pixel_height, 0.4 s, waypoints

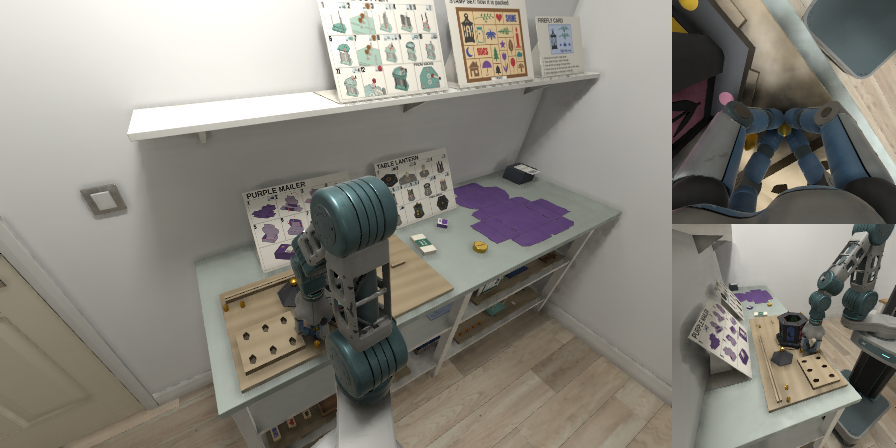R -55 714 477, 2 100 3, -84 4 -54, 9, tips 0 -13 157, 14 0 157, 0 15 157, -14 0 157. Base. Camera 752, 0 58 81, 100 0 0

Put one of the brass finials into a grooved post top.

R313315102500499500491t500507497i487500493m500490494r512500493 B500500500
